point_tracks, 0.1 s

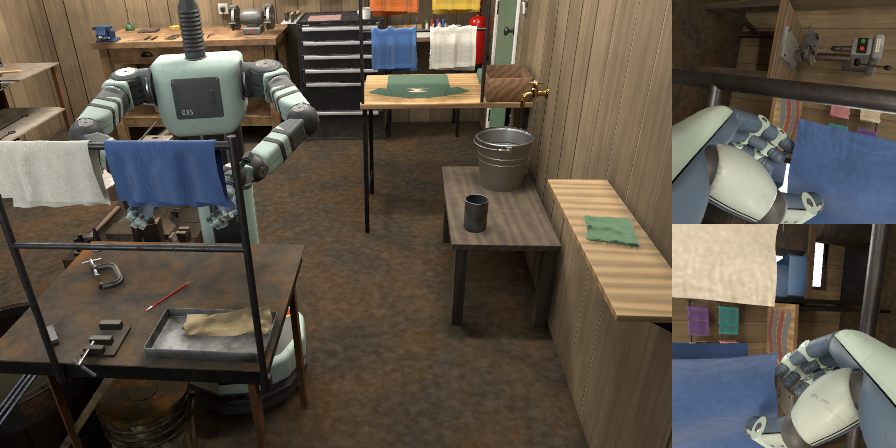R -418 -43 1263, 42 -5 -90, -44 86 -26, 40, tips 13 13 104, 17 66 105, 3 66 105, -10 66 103. L -264 -45 1244, -36 -4 -93, -45 -87 21, 40, tips 13 -13 104, 18 -66 105, 3 -66 105, -10 -66 102. Base. Camera 1724, -4 -88 -47
0: (135.8, 207.1, 1.371)
1: (149.5, 191.3, 1.270)
2: (134.8, 214.9, 1.255)
3: (0.013, 0.013, 0.104)
4: (0.017, 0.066, 0.105)
5: (0.003, 0.066, 0.105)
6: (-0.010, 0.066, 0.103)
10: (240.1, 206.0, 1.356)
11: (205.7, 189.9, 1.250)
12: (217.1, 214.2, 1.237)
13: (0.013, -0.013, 0.104)
14: (0.018, -0.066, 0.105)
15: (0.003, -0.066, 0.105)
16: (-0.010, -0.066, 0.102)
base: (0.000, 0.000, 0.000)

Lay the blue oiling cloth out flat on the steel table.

0: (135.5, 203.8, 1.370)
1: (149.3, 187.8, 1.269)
2: (134.5, 211.4, 1.254)
4: (0.017, 0.065, 0.105)
6: (-0.010, 0.067, 0.102)
10: (240.3, 202.6, 1.355)
11: (205.9, 186.3, 1.249)
12: (217.3, 210.5, 1.236)
13: (0.013, -0.012, 0.105)
